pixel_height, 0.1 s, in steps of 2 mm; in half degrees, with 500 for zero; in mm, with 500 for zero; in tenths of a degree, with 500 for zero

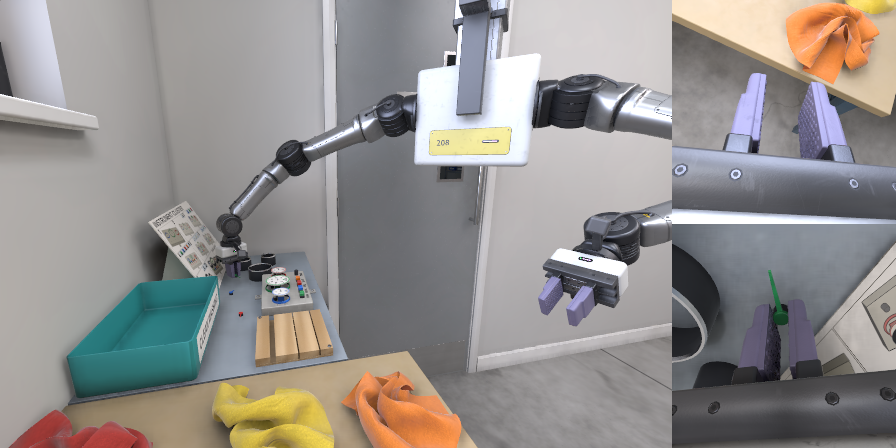R -368 403 1015, 0 100 0, -67 0 -74, 11. L 349 237 437, -75 50 -43, -50 0 87, 29. Base. Camera 1292, 0 22 98, 100 1 0

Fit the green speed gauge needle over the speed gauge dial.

R241268456500500500489 L559306527 B500500500
